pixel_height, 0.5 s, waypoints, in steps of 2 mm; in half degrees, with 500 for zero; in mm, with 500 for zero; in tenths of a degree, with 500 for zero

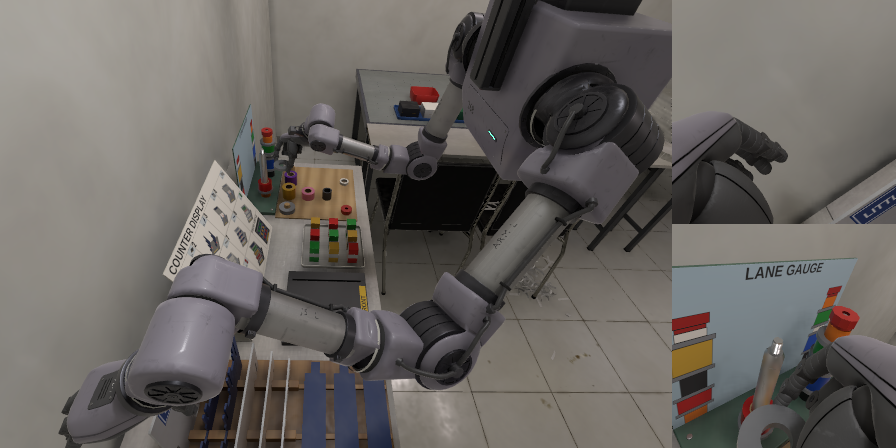R -133 620 956, -28 94 -21, -54 3 84, 34, tips 14 12 125, 23 78 125, 5 44 63, -12 42 56, -28 39 51. L -218 486 158, 0 100 2, 100 0 2, 96, tips 15 12 123, 26 -105 124, 5 -106 125, -16 -106 122, -40 -102 103. Base. Camera 1633, 5 68 74, 100 -7 0

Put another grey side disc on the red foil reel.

R263143524500486500485t503514498i499487498m500501499r500501499l500500500 L141407573 B500500500
